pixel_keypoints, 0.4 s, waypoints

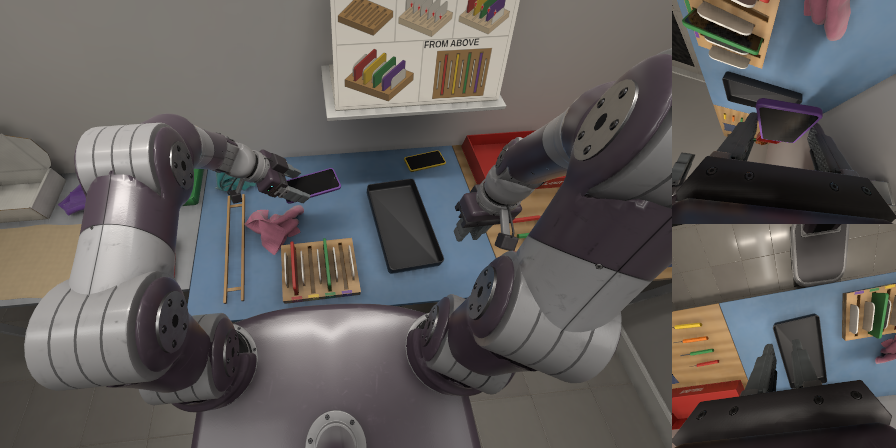R 283 19 639, 0 49 87, -99 10 -6, 24. L -95 -98 754, 61 19 77, -34 -82 46, 70. Base. Head -3 60. Camera 1667, 0 -50 -87

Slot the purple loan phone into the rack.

R655466499639510499619513499 L425449532462449512475472501 B500500500 E500499
